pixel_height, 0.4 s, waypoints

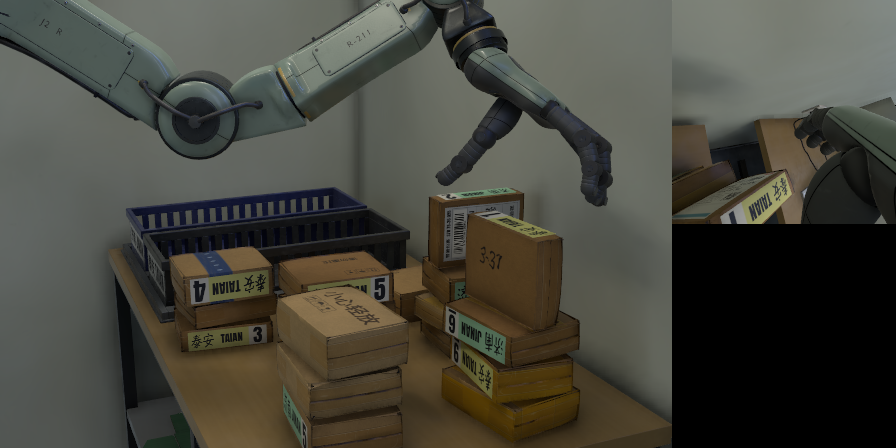R 205 254 1010, -21 93 -31, 83 0 -55, 115, tips 19 -36 133, 27 147 134, 5 148 134, -16 148 130. Base. Camera 521, 0 27 96, 100 1 0

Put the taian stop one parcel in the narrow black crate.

R517198260512556485500t500500500i500500500m500500500r500500500 B500500500
